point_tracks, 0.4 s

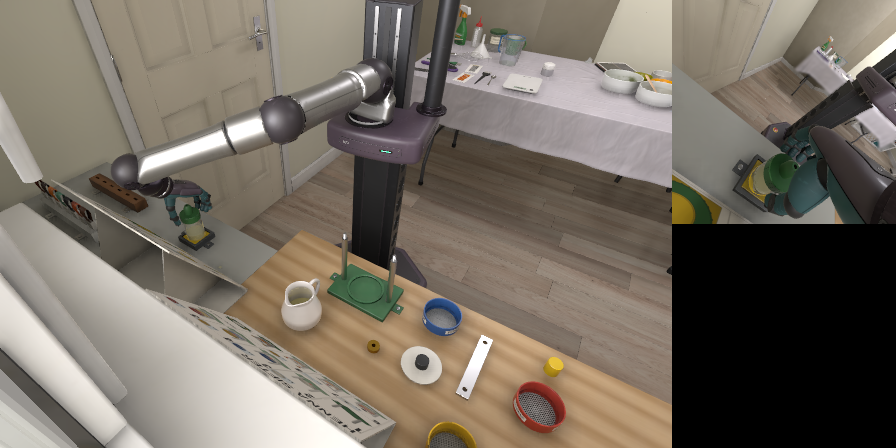R -405 -30 1061, 0 75 66, 50 -57 65, 63, tips 15 8 124, 21 85 125, 4 85 126, -13 84 122, -28 87 109. Base. Camera 771, 0 -75 -66
0: (175.7, 176.0, 0.982)
1: (176.1, 220.8, 1.034)
2: (198.7, 204.1, 1.088)
3: (0.015, 0.008, 0.124)
4: (0.021, 0.085, 0.125)
5: (0.004, 0.085, 0.126)
6: (-0.013, 0.084, 0.122)
7: (-0.028, 0.087, 0.109)
base: (0.000, 0.000, 0.000)

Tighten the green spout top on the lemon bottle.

0: (175.4, 176.6, 0.981)
1: (184.0, 222.5, 1.030)
2: (190.5, 203.7, 1.090)
3: (0.015, 0.008, 0.125)
4: (0.021, 0.084, 0.125)
